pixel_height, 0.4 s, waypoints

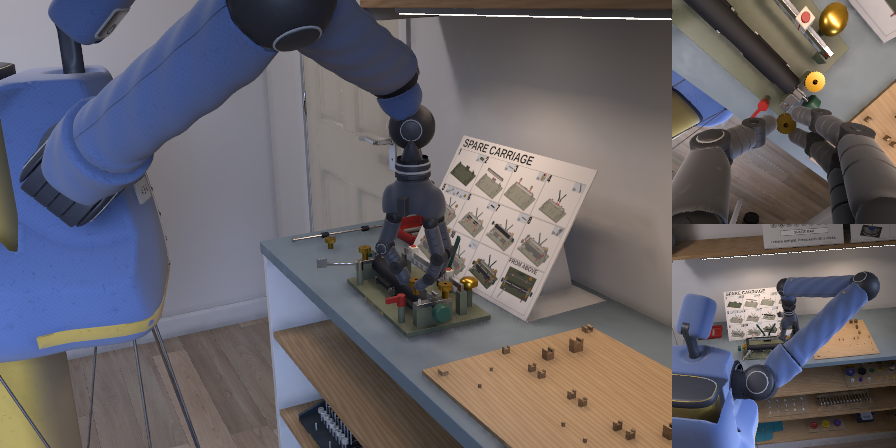R 115 484 1215, 0 100 0, 87 0 -49, 15, tips 0 -20 176, 15 18 177, -15 17 178. Base. Camera 597, -1 30 95, 100 5 0

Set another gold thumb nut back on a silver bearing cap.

R414277108501493500486t500504499i500497499m500497499 B500501500
